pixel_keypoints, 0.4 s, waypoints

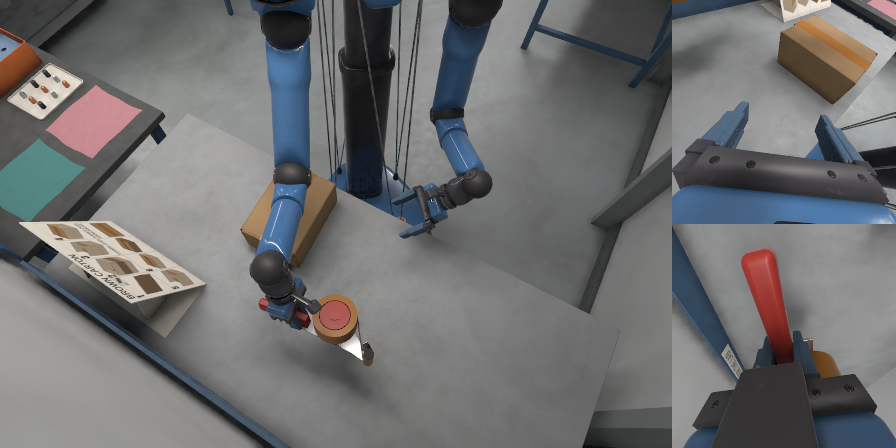R -92 231 1036, 20 62 76, 36 -76 53, 26. L 181 -17 1176, -77 38 51, -15 -89 43, 94. Base. Camera 1239, -5 -43 -90

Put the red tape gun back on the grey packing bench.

R457629614470654623472644606 L602463500 B500500500
